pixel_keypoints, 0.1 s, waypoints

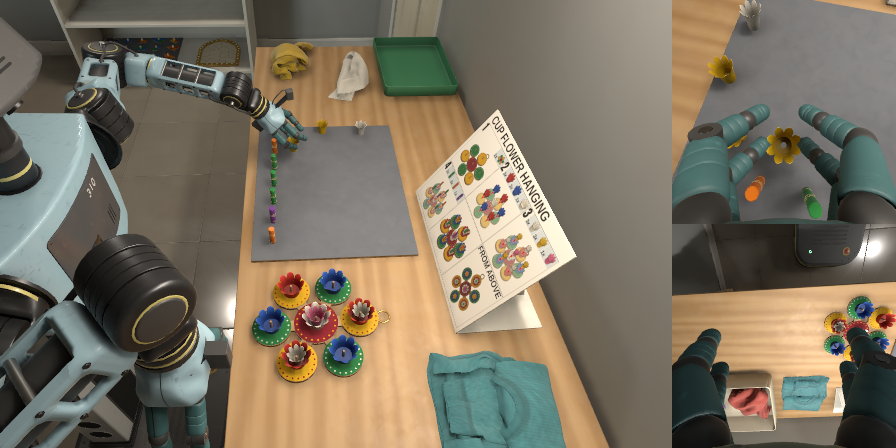R -157 193 510, -3 65 76, -2 -76 65, 112, tips 19 -66 131, 19 66 131, -19 66 131, -19 -66 131. L -109 -241 1248, 60 37 71, 28 74 -61, 26, tips 19 21 131, 19 -21 131, -19 -22 131, -19 22 131. Base. Camera 881, 3 -65 -76

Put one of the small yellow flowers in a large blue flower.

R334686499349850499370674499i500500500m500500500r500500500 L429331487462377487457359491t500500500i500500500m500502499r500499500 B500500500
